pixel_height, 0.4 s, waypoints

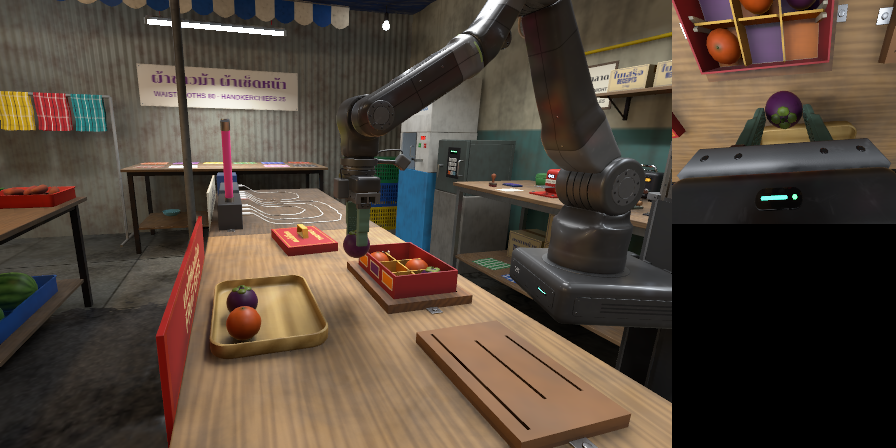R 43 191 694, 0 100 0, 28 0 -96, 51. Base. Camera 316, 0 24 97, 100 -1 0

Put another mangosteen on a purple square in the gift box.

R390233116500500500498 B500500500
